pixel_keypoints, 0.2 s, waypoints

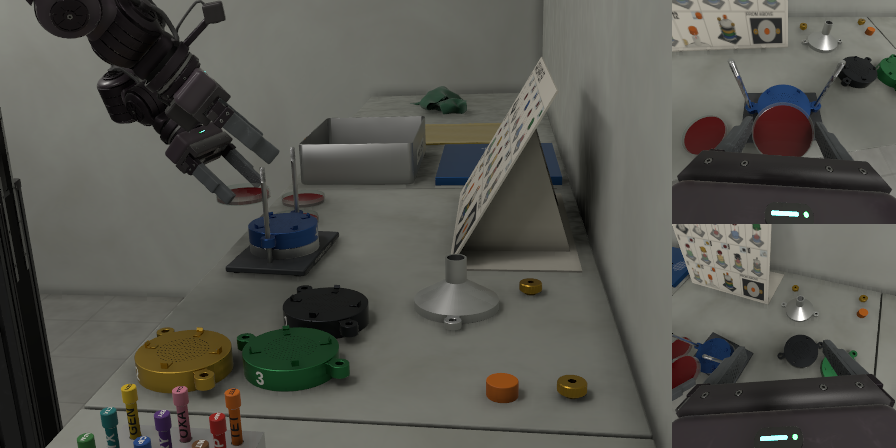R -97 -103 1021, 72 59 37, 25 28 -93, 110. L -153 -60 1312, 72 69 -8, -38 30 -87, 87. Base. Camera 438, -5 -95 -30

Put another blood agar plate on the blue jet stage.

R348285501 L351370495388458496419433493 B500499500
